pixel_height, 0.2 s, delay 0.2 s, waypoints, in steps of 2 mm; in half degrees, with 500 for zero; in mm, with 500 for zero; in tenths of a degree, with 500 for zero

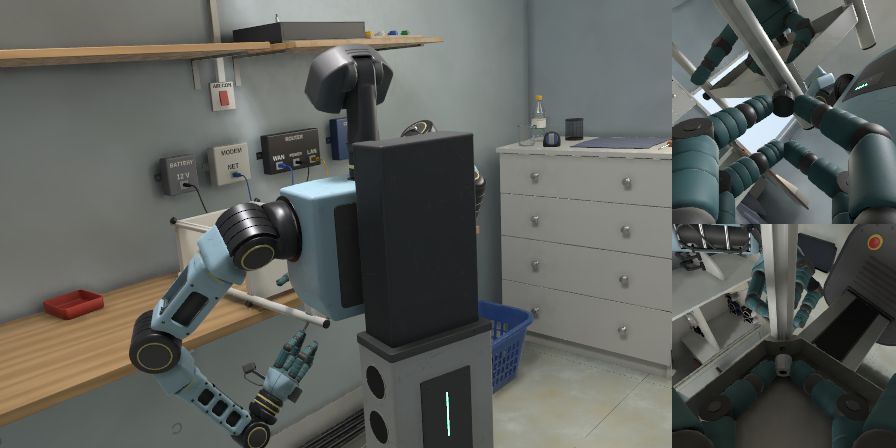R -95 501 1353, -19 69 -70, 54 67 52, 112, tips 19 -92 115, 19 92 115, -19 11 132, -19 -13 133. L -109 568 1289, 58 -67 46, -6 -60 -80, 12, tips 19 13 131, 19 -15 131, -19 -6 127, -19 6 127. Base. Camera 1346, -2 23 97, 100 8 0

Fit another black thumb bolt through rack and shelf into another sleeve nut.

R310302423t500500500i500499501m500488496r500512495 L306341390500500500489t500488495i500519492m500509496r500491496 B500499500
